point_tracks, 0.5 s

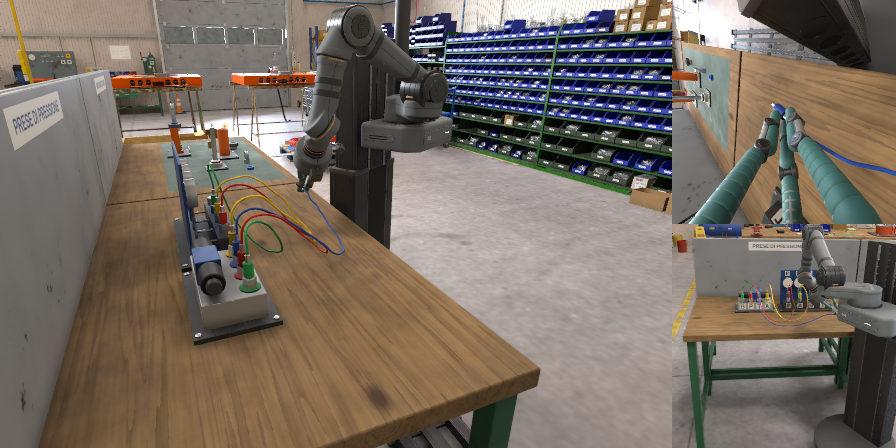R -101 -116 1295, -22 43 88, 92 38 5, 11. Base. Camera 432, -1 -93 -36
0: (308.7, 164.0, 1.190)
1: (297.6, 183.4, 1.294)
2: (306.8, 187.3, 1.296)
base: (0.000, 0.000, 0.000)

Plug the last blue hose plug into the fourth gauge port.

0: (275.0, 133.2, 1.152)
1: (269.2, 167.1, 1.236)
2: (277.0, 170.0, 1.232)
